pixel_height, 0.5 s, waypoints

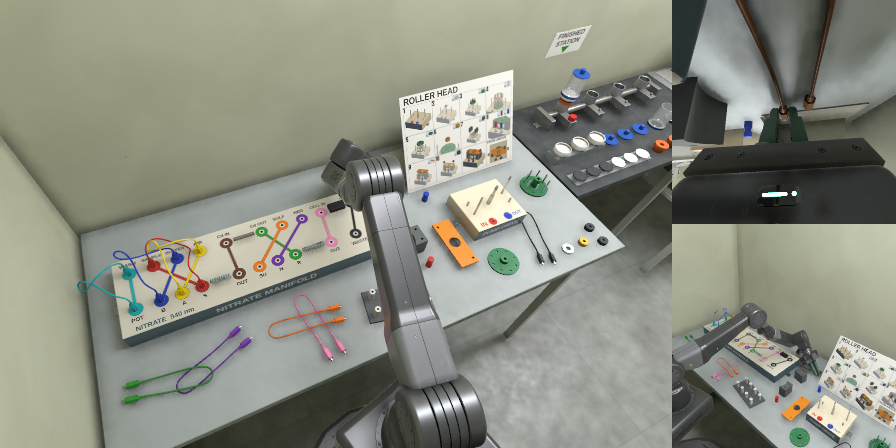R 217 983 914, 64 73 23, -33 -1 94, 14. Base. Camera 1009, 4 80 60, 100 -5 0

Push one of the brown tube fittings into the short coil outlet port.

R390154146511508521486 B500500500
